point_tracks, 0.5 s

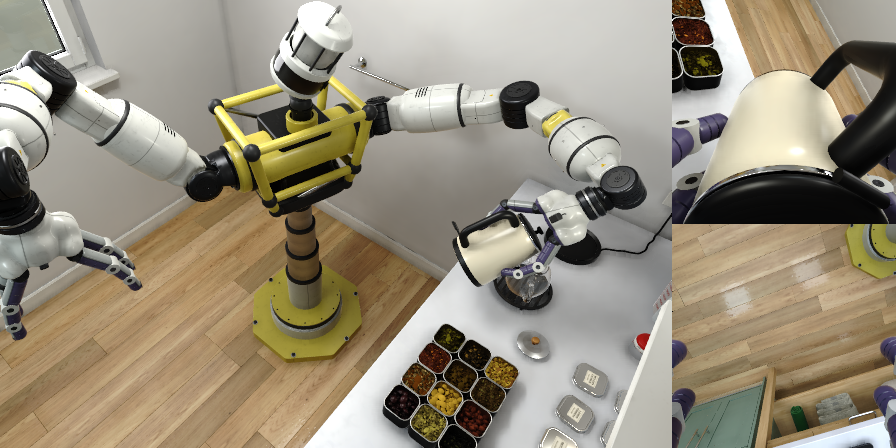R -560 155 982, 0 69 72, 85 -37 36, 202, tips 29 -117 235, 29 116 235, -29 116 235, -29 -116 235. L 461 66 1293, -74 46 49, -39 -89 25, 116, tips 30 71 235, 29 -71 234, -29 -70 234, -29 74 234. Camera 1196, 0 -69 -72
0: (49.6, 259.9, 0.895)
1: (17.8, 318.2, 0.942)
2: (127.2, 273.7, 1.022)
3: (0.029, -0.117, 0.235)
4: (0.029, 0.116, 0.235)
5: (-0.029, 0.116, 0.235)
6: (-0.029, -0.116, 0.235)
10: (538.5, 227.0, 1.235)
11: (486.5, 225.0, 1.310)
12: (509.5, 268.4, 1.276)
13: (0.030, 0.071, 0.235)
14: (0.029, -0.071, 0.234)
15: (-0.029, -0.070, 0.234)
16: (-0.029, 0.074, 0.234)

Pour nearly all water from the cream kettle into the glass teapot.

0: (49.5, 259.6, 0.895)
1: (17.6, 317.9, 0.942)
2: (127.0, 273.5, 1.022)
10: (539.8, 228.7, 1.245)
11: (488.5, 227.1, 1.307)
12: (507.5, 266.4, 1.281)
13: (0.030, 0.039, 0.230)
14: (0.029, -0.020, 0.224)
15: (-0.029, -0.020, 0.224)
16: (-0.029, 0.023, 0.226)
